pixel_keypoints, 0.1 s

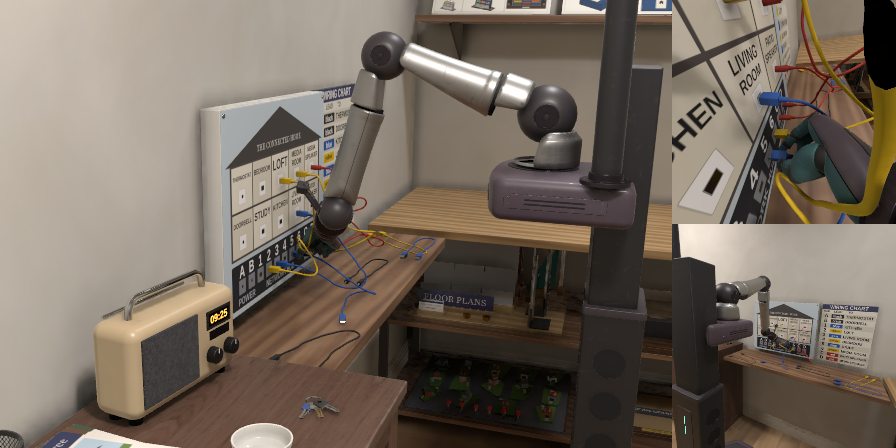R -86 69 1883, -62 62 48, 46 -21 86, 0, tips 10 38 124, 15 60 126, 6 45 63, -10 43 56, -22 41 51. Base. Camera 624, 1 -97 -24

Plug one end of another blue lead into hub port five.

R492494500459541500463538500t508533484i507464481m500500500r500500500l501500500
